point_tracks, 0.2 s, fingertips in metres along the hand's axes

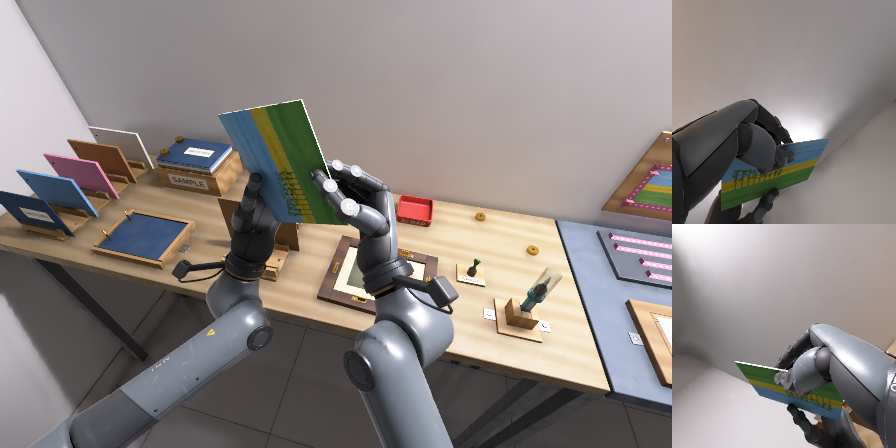R -15 -62 397, -81 -57 -17, 37 -71 60, 0, tips 17 39 123, 24 52 124, 6 52 124, -13 51 122. L -110 -67 450, 27 -59 -76, -23 73 -65, 1, tips 17 -37 123, 24 -56 124, 6 -53 124, -13 -51 120. Base. Head 0 45. Camera 1435, 0 -71 -70
0: (397.5, 227.8, 0.417)
1: (320.1, 178.8, 0.391)
2: (326.4, 169.0, 0.403)
3 thumb: (0.017, 0.039, 0.123)
4 index: (0.024, 0.052, 0.124)
5 middle: (0.006, 0.052, 0.124)
6 ring: (-0.013, 0.051, 0.122)
10: (250.9, 225.5, 0.541)
11: (254.3, 180.7, 0.443)
12: (259.9, 171.5, 0.457)
13 thumb: (0.017, -0.037, 0.123)
14 index: (0.024, -0.056, 0.124)
15 middle: (0.006, -0.053, 0.124)
16 ring: (-0.013, -0.051, 0.120)
base: (0.000, 0.000, 0.000)
head: (0.001, 0.781)

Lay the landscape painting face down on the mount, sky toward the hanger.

0: (397.7, 227.8, 0.417)
1: (320.3, 178.7, 0.391)
2: (326.6, 168.9, 0.403)
3 thumb: (0.021, 0.068, 0.109)
4 index: (0.022, 0.034, 0.117)
5 middle: (0.006, 0.045, 0.120)
6 ring: (-0.013, 0.046, 0.119)
10: (250.0, 225.5, 0.543)
11: (252.0, 182.6, 0.442)
12: (259.8, 170.0, 0.461)
13 thumb: (0.017, -0.032, 0.123)
14 index: (0.025, -0.062, 0.124)
15 middle: (0.006, -0.060, 0.124)
16 ring: (-0.014, -0.059, 0.120)
head: (0.002, 0.780)
